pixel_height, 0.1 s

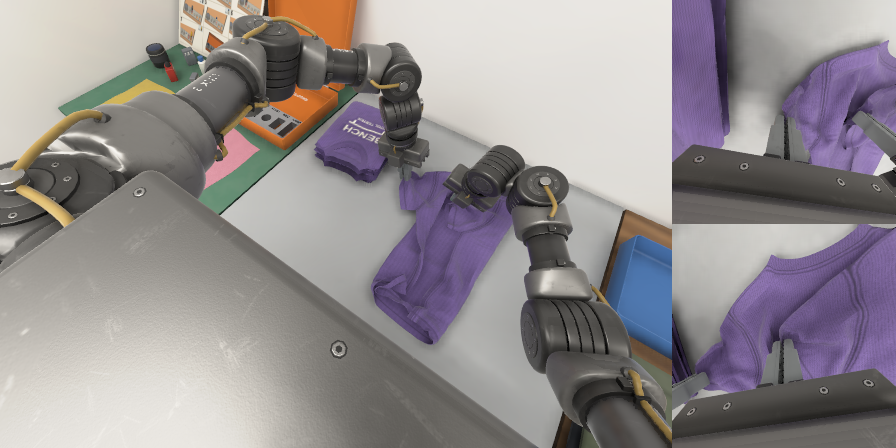R 309 613 446, 6 92 38, 79 19 -59, 3. L 183 599 512, 25 97 -1, 78 -21 -59, 3. Base. Camera 649, 0 86 52, 100 0 0

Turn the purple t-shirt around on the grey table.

R457194048500500500530 L404174051500500500498 B500500500
